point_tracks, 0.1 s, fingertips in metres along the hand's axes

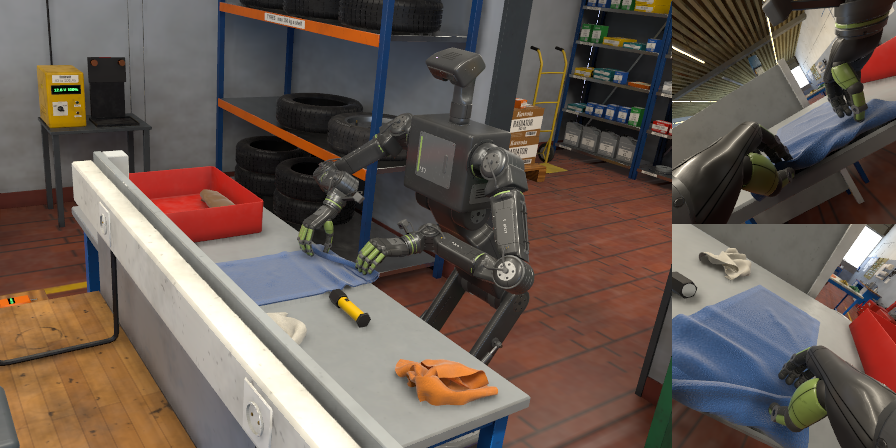R -54 82 2010, -2 98 19, -84 9 -53, 36, tips 15 21 124, 21 72 125, 4 72 125, -13 73 122, -28 75 110. L 76 127 1926, -66 74 10, 62 47 63, 3, tips 15 -38 124, 21 -57 125, 4 -55 125, -12 -51 122, -28 -53 109. Base. Camera 1670, 8 -93 -36
0: (317.7, 210.9, 1.988)
1: (325.1, 248.9, 2.025)
2: (309.2, 250.9, 1.996)
3 thumb: (0.015, 0.021, 0.124)
4 index: (0.021, 0.072, 0.125)
5 middle: (0.004, 0.072, 0.125)
6 ring: (-0.013, 0.073, 0.122)
7 little: (-0.028, 0.075, 0.110)
10: (388.9, 236.0, 1.914)
11: (363.5, 268.3, 1.933)
12: (358.8, 265.0, 1.919)
13 thumb: (0.015, -0.038, 0.124)
14 index: (0.021, -0.057, 0.125)
15 middle: (0.004, -0.055, 0.125)
16 ring: (-0.012, -0.051, 0.122)
17 little: (-0.028, -0.053, 0.109)
base: (0.000, 0.000, 0.000)

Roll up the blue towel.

0: (317.7, 211.0, 1.988)
1: (325.0, 249.1, 2.025)
2: (309.2, 251.0, 1.996)
3 thumb: (0.015, 0.022, 0.124)
4 index: (0.021, 0.073, 0.125)
10: (390.4, 235.3, 1.915)
11: (365.6, 267.7, 1.936)
12: (361.3, 264.9, 1.924)
13 thumb: (0.017, -0.054, 0.118)
14 index: (0.021, -0.048, 0.122)
15 middle: (0.004, -0.051, 0.123)
17 little: (-0.028, -0.052, 0.109)
